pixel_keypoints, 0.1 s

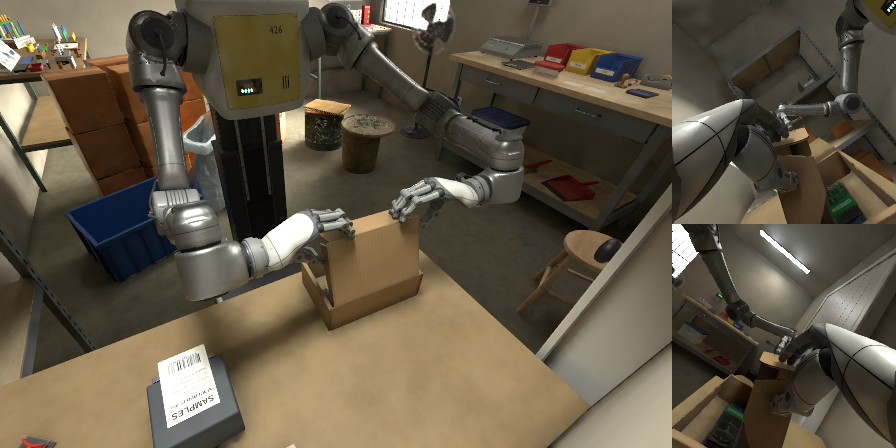R -11 37 631, 61 29 73, 60 -78 -19, 58, tips 13 14 134, 25 87 135, 7 91 135, -11 88 131. L 147 -9 695, -71 67 19, 60 45 67, 58, tips 13 -14 134, 25 -87 135, 7 -90 136, -12 -88 131. Base. Camera 618, 3 -78 -63

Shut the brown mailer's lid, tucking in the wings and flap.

R445497535480540528497506535t500508500i500496500m500496500r500499500 L604433528569501524553478532t500493500i500503500m500503500r500505500 B500500500
